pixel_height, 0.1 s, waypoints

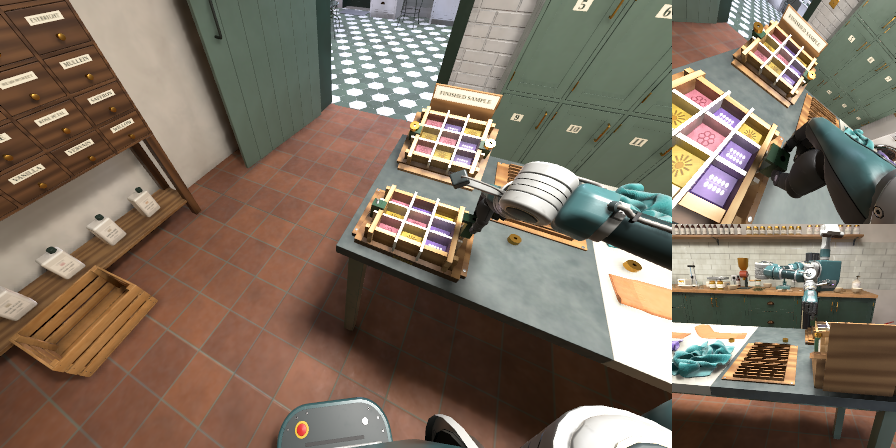R 321 445 363, 0 100 2, 44 -2 90, 12, tips 15 27 124, 15 64 125, 7 44 68, -10 40 61, -20 36 58. Base. Camera 555, 0 78 63, 100 0 0

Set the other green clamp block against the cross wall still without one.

R474222108500500500488t503524493i504477491m500500500r500500500l501500500 B500499500
